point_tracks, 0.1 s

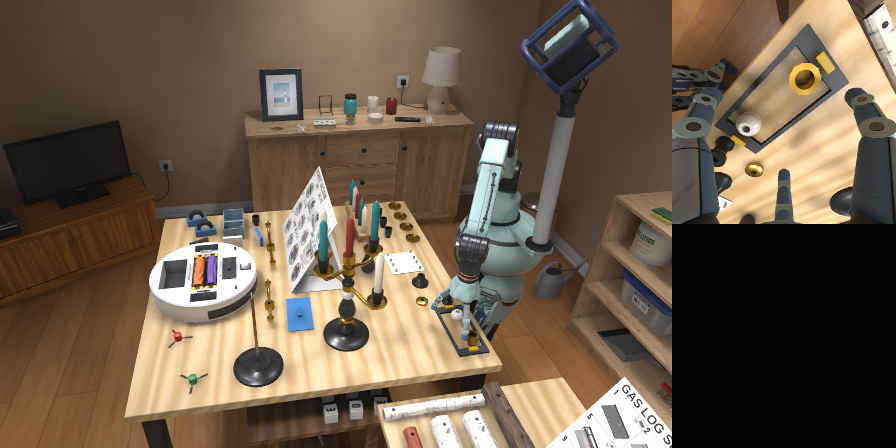R 372 277 1473, -1 84 54, -89 24 -39, 142, tips 0 -82 147, 70 40 147, -70 41 147. Base. Camera 1080, 2 -85 -53
0: (465.0, 284.4, 1.408)
1: (479.6, 307.0, 1.505)
2: (437.0, 324.0, 1.441)
3: (0.000, -0.082, 0.147)
4: (0.070, 0.040, 0.147)
5: (-0.070, 0.041, 0.147)
base: (0.000, 0.000, 0.000)

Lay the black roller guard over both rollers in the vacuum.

0: (463.4, 284.0, 1.410)
1: (481.4, 309.8, 1.494)
2: (432.8, 320.0, 1.455)
4: (0.070, 0.041, 0.147)
